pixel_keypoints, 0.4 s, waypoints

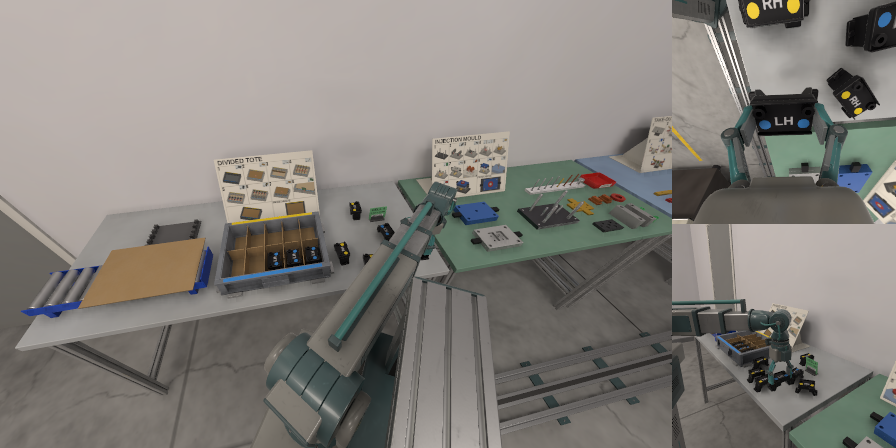R 323 74 912, 0 71 70, -14 -70 70, 69. Base. Camera 799, 0 -71 -70

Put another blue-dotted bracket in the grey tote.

R552486486550534491545510483 B500500500
